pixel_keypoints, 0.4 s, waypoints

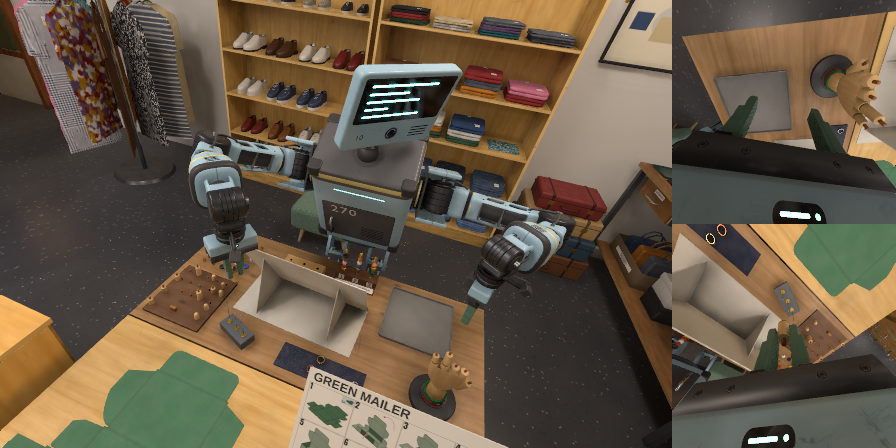R -255 119 823, -12 77 63, -82 28 -49, 16. L 368 236 891, -10 80 60, -62 42 -66, 71. Base. Camera 1703, 10 -79 -60

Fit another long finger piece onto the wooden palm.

R394516500402567495395572504 L649583500627643500639613500 B498562586
